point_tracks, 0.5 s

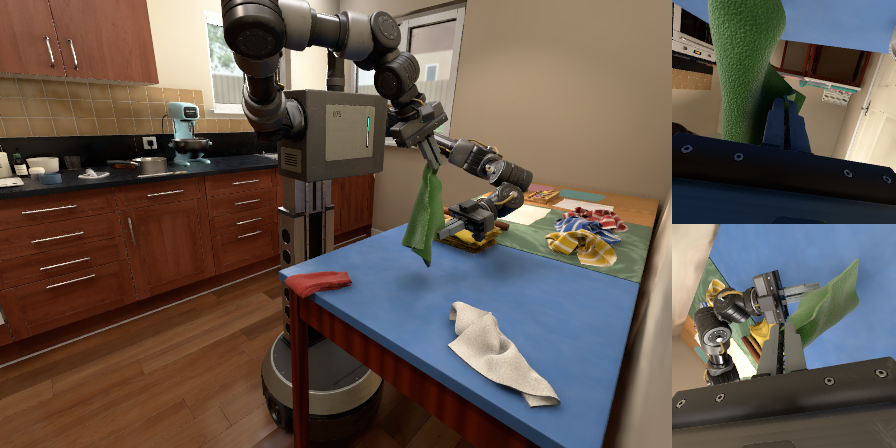R 229 -143 724, 51 76 41, -80 59 -10, 4. L 263 23 792, -89 40 -22, 36 31 -88, 3. Base. Camera 1266, 2 -94 -33
0: (413.2, 114.0, 0.675)
1: (438.4, 157.9, 0.725)
2: (430.3, 163.8, 0.723)
10: (476.8, 213.5, 0.819)
11: (442.3, 233.9, 0.782)
12: (436.4, 230.8, 0.802)
base: (0.000, 0.000, 0.000)

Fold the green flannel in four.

0: (410.8, 117.2, 0.670)
1: (434.8, 160.3, 0.727)
2: (429.9, 165.6, 0.720)
10: (482.9, 193.2, 0.837)
11: (455.4, 223.4, 0.808)
12: (449.1, 221.0, 0.826)
